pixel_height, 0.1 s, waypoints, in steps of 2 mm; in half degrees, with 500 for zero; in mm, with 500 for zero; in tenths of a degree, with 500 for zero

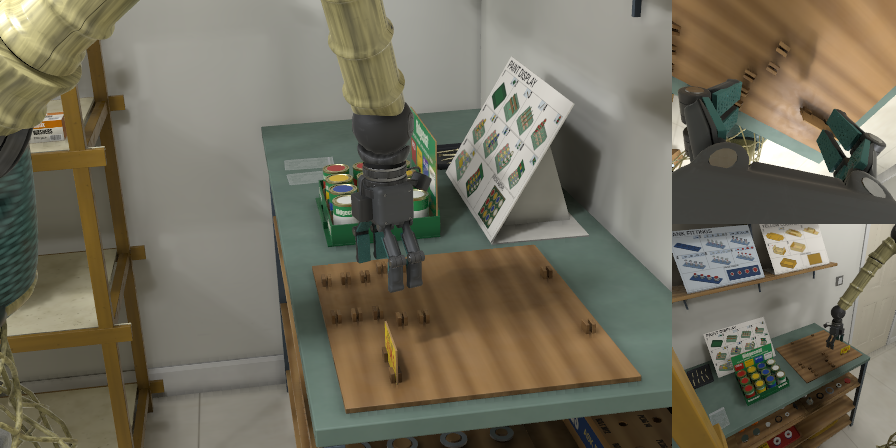R 48 601 1296, 0 100 1, 38 1 -93, 104. Base. Camera 1574, -2 37 93, 100 5 0

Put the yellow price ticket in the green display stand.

R378296482499522501500 B500500499
